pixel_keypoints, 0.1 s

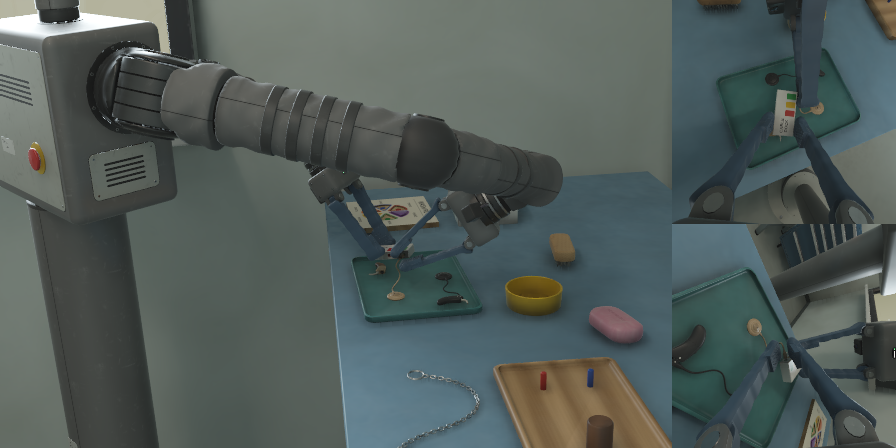R 113 56 1541, -80 52 30, -56 -83 -7, 11. L 75 37 1587, 55 83 3, -43 32 -84, 31. Camera 640, -6 -94 -34

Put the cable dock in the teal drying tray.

R625492500571561500559534500 L504445500539533508544528492
